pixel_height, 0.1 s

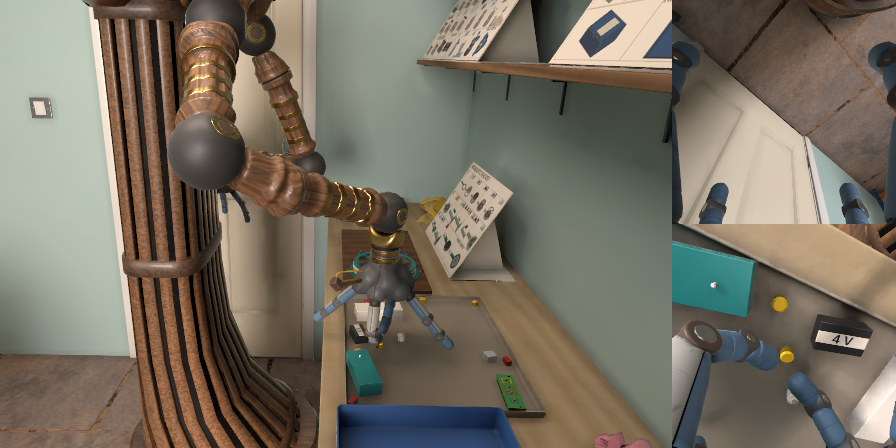R 109 579 982, 0 100 0, 36 0 93, 20, tips 0 -20 163, 146 0 157, 0 20 163, -145 0 159. L -441 610 1896, 0 100 0, -1 0 -100, 195, tips 0 110 179, 110 0 179, 0 -110 179, -110 0 179. Base. Camera 611, 1 31 95, 100 -2 0

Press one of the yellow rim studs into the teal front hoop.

R380335033500500500501i500500500m500500500r498500498 L218217001 B500500500
